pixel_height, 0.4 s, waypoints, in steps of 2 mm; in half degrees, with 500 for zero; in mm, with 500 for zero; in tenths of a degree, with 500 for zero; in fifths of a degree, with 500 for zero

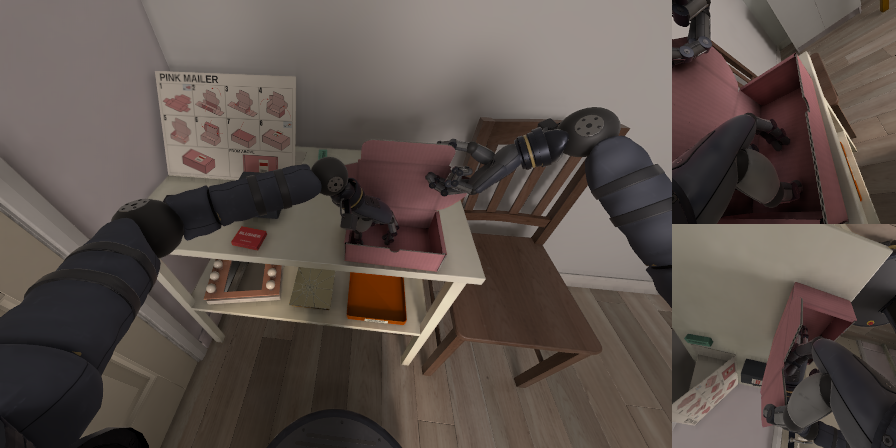R 210 303 458, -90 0 44, -9 98 -19, 51, tips 18 13 125, 22 80 125, 6 79 126, -10 40 66, -21 39 60. L 93 495 411, 0 100 0, -99 0 -17, 50, tips 15 -14 125, 24 -80 126, 6 -79 125, -10 -41 66, -21 -39 59. Base. Head 6 47. Camera 1273, 0 73 68, 100 0 0

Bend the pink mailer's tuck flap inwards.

R438174474556500473499t496502500i502499500r500500500l500500500 L371243382498500503501t499500500i501500500m500497502r500500500l500500500 B500500500 E500500
